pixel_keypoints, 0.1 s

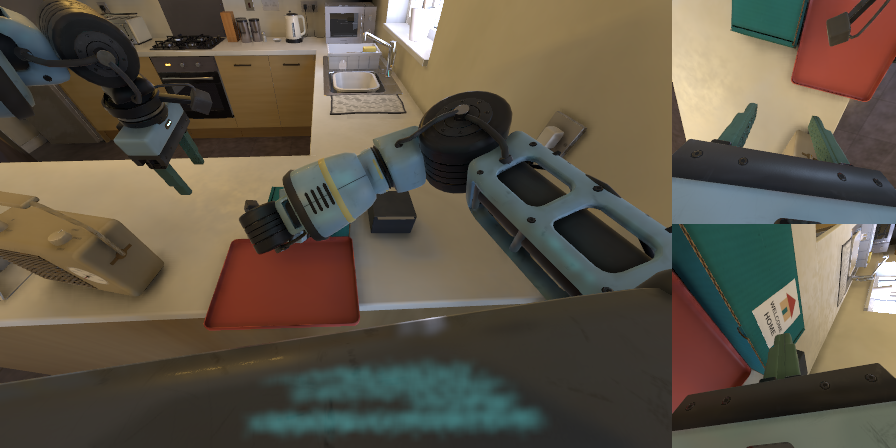R -64 -42 572, 25 -23 94, 0 -97 -24, 0. L -284 -99 436, -1 51 86, 1 86 -51, 69. Base. Head -8 49. Camera 525, 0 -66 -75

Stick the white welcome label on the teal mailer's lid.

R456482541475475533475463533 L311338501 B500500500 E501500
